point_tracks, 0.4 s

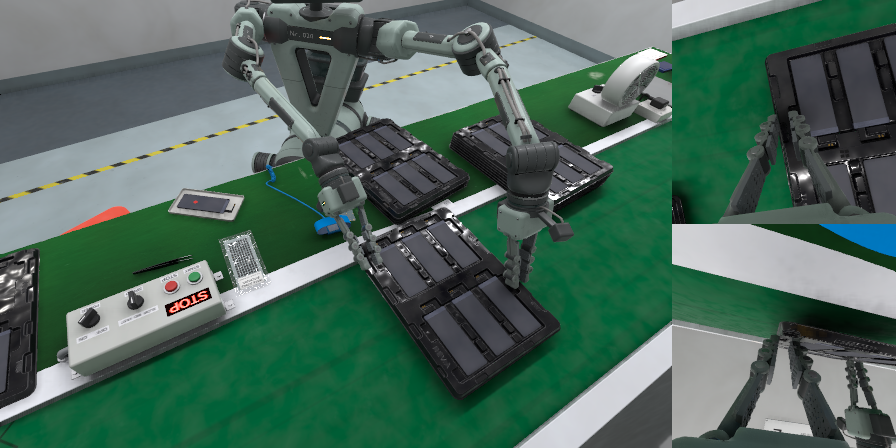R 67 68 703, 40 91 -7, 87 -36 34, 16. L 360 101 690, 16 85 49, -87 36 -33, 16. Camera 631, 2 -65 -76
0: (344.1, 202.7, 0.711)
1: (360.4, 260.4, 0.696)
2: (375.5, 253.4, 0.709)
10: (522.8, 222.3, 0.631)
11: (510.2, 277.9, 0.684)
12: (523.0, 270.5, 0.696)

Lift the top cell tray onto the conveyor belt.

0: (343.4, 214.3, 0.735)
1: (362.5, 268.6, 0.723)
2: (370.5, 264.8, 0.729)
10: (516.7, 233.5, 0.653)
11: (508.5, 285.4, 0.707)
12: (515.4, 281.3, 0.714)
